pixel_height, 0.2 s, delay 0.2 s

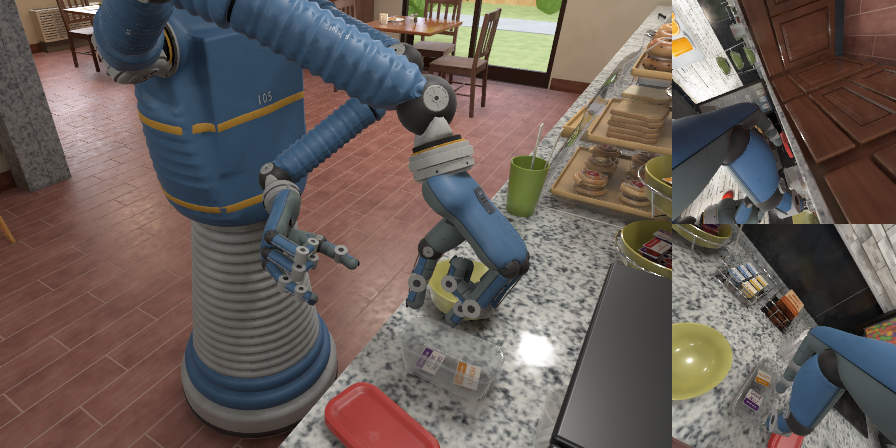R 176 499 550, -27 95 -15, 82 15 -56, 31, tips 26 13 198, 32 75 198, 9 65 103, -18 60 95. L -19 606 782, 79 24 -57, 58 0 81, 76, tips 26 -5 198, 26 -144 200, 11 -70 120, -18 -65 106. Camera 632, 0 52 85, 100 1 0

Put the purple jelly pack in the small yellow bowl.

R452325113500504500501t500500500i499503501m500500501r500501500 L328277026500500500501t500500500i500499500m500500500r500500500
